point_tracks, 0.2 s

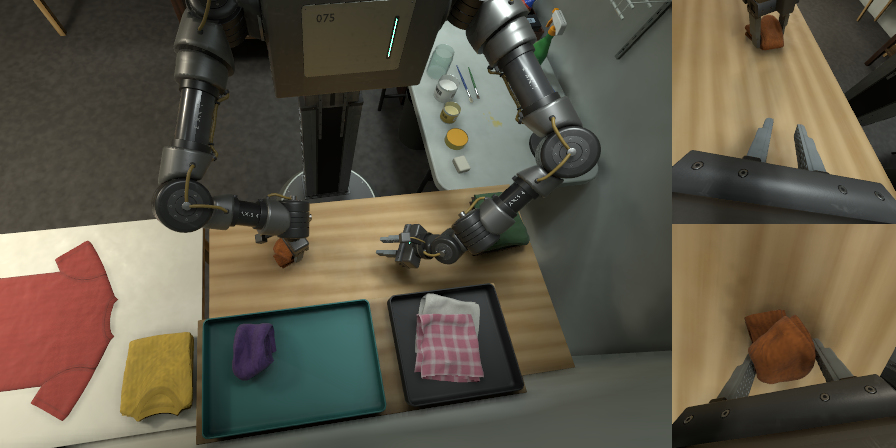R -136 71 1060, -13 43 89, -56 -78 29, 73. L 134 64 1009, -69 6 72, 32 -87 37, 30. Base. Camera 1831, 5 -38 -92
0: (290.5, 230.4, 0.953)
1: (297.9, 259.2, 1.047)
2: (281.6, 234.6, 1.074)
10: (418.3, 245.0, 0.922)
11: (384.5, 237.6, 1.018)
12: (379.7, 253.4, 0.999)
base: (0.000, 0.000, 0.000)

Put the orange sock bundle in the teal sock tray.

0: (290.9, 230.9, 0.952)
1: (297.9, 259.2, 1.047)
2: (282.3, 235.5, 1.072)
10: (418.3, 245.0, 0.922)
11: (384.5, 237.7, 1.018)
12: (379.7, 253.5, 0.999)
